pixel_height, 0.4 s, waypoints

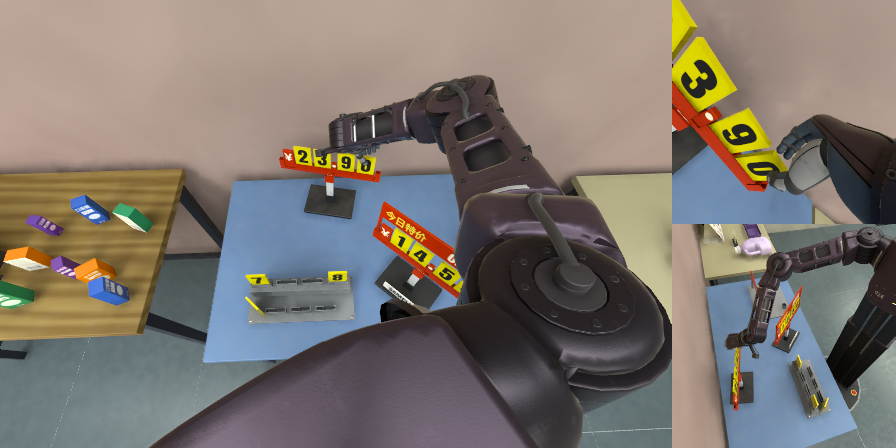R 82 604 549, 36 93 -3, 14 -3 99, 24, tips 13 21 104, 17 58 105, 4 58 105, -10 58 102, -23 60 92. Base. Camera 854, 0 88 48, 100 0 0

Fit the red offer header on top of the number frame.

R372145312502498513501t500499500i500500500m500500500r500500500l500500500 B500500500
